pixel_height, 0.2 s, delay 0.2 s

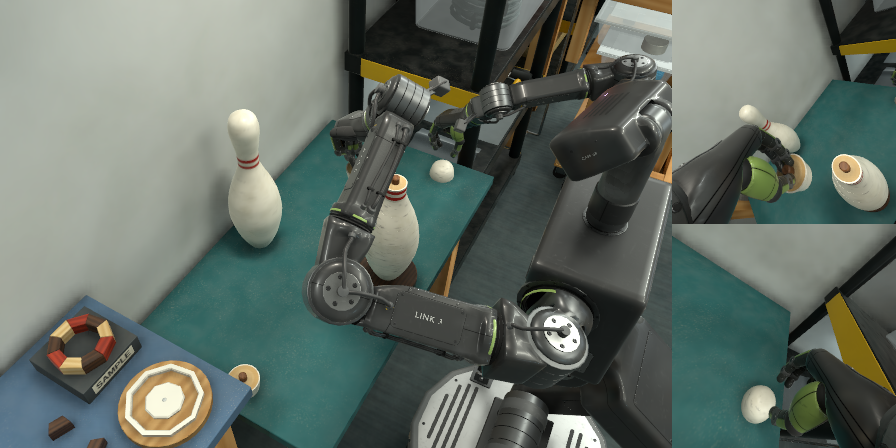R 270 1040 1212, 1 100 0, -71 1 71, 34, tips 15 22 124, 24 71 125, 7 71 125, -10 40 66, -22 39 59. L 39 746 834, 0 100 -1, 63 -1 -77, 7, tips 15 -35 124, 23 -57 125, 6 -57 126, -10 -43 56, -22 -42 51. Base. Camera 1128, -1 74 68, 100 1 0

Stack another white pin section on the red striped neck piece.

R445148088500500500499t500500500i500501500m500500500r500500500l500500500 L382155381500506500493t501487496i499506498m500507497r500501500l500500500 B500500500
